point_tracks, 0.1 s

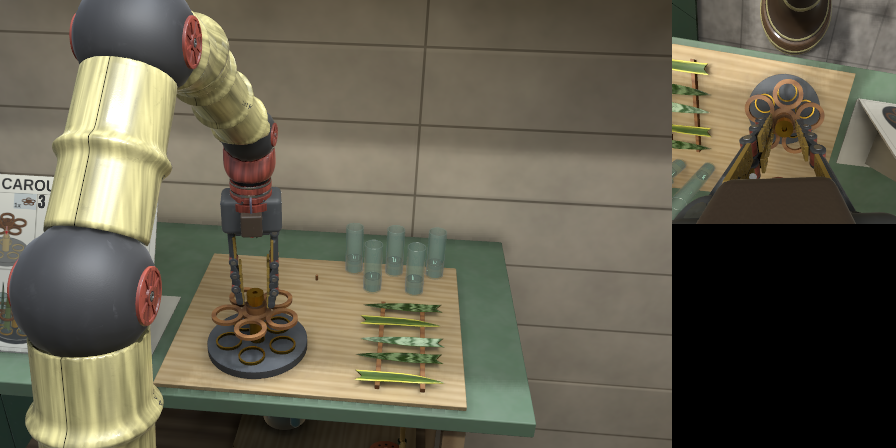R -132 110 1194, -2 88 48, -100 3 -9, 36. Camera 1665, 1 -87 -49
0: (251.5, 226.0, 1.136)
1: (271.6, 289.2, 1.197)
2: (237.0, 290.5, 1.192)

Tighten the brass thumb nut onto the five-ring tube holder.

0: (251.5, 226.2, 1.137)
1: (271.5, 288.5, 1.199)
2: (237.1, 291.7, 1.190)
